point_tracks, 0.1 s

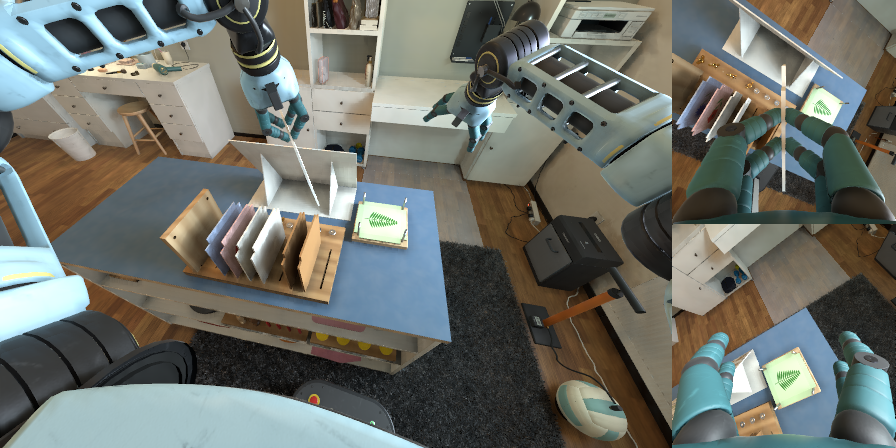R 292 -241 555, 14 5 99, 76 63 -14, 112, tips 19 -66 131, 19 66 131, -19 66 131, -19 -66 131. L -97 -192 445, 7 29 95, 93 -36 4, 0, tips 19 6 130, 19 -7 131, -19 -7 131, -19 6 131. Base. Head 17 50. Camera 1425, 0 -65 -76
0: (476.1, 96.3, 0.437)
1: (431.2, 110.7, 0.564)
2: (475.5, 141.2, 0.546)
3: (0.019, -0.066, 0.131)
4: (0.019, 0.066, 0.131)
5: (-0.019, 0.066, 0.131)
6: (-0.019, -0.066, 0.131)
10: (263.4, 69.5, 0.330)
11: (290.9, 124.7, 0.445)
12: (281.4, 128.2, 0.444)
13: (0.019, 0.006, 0.130)
14: (0.019, -0.007, 0.131)
15: (-0.019, -0.007, 0.131)
16: (-0.019, 0.006, 0.131)
base: (0.000, 0.000, 0.000)
head: (0.295, 0.866)

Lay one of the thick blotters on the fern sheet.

0: (476.1, 96.3, 0.437)
1: (431.1, 110.7, 0.565)
2: (475.4, 141.2, 0.546)
10: (313.4, 95.7, 0.342)
11: (329.5, 128.7, 0.461)
12: (322.1, 135.2, 0.462)
13: (0.019, -0.024, 0.109)
14: (0.019, 0.036, 0.093)
15: (-0.019, 0.035, 0.094)
16: (-0.019, -0.033, 0.095)
